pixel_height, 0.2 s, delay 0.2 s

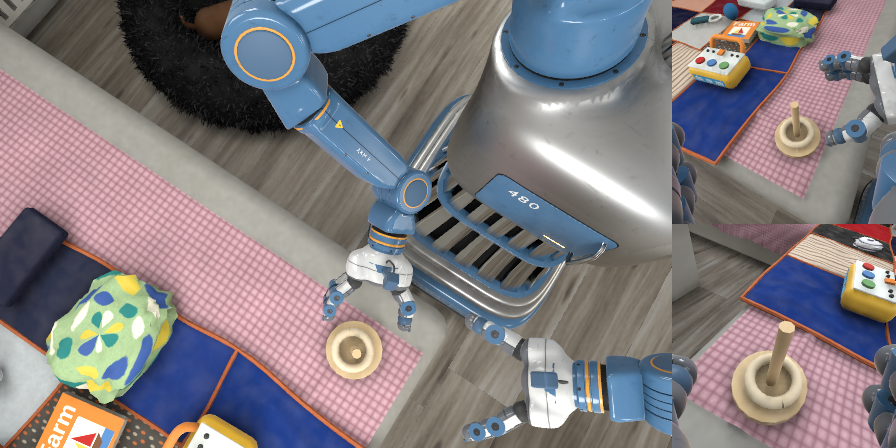R 54 788 13, -22 43 -87, -97 -14 18, 108, tips 0 -66 116, 15 65 117, -15 64 117. L 196 659 -73, -86 51 3, 7 6 100, 115, tips 0 72 116, 15 -71 117, -15 -71 117. Camera 939, 0 98 20, 100 0 0

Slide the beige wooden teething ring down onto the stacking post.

done
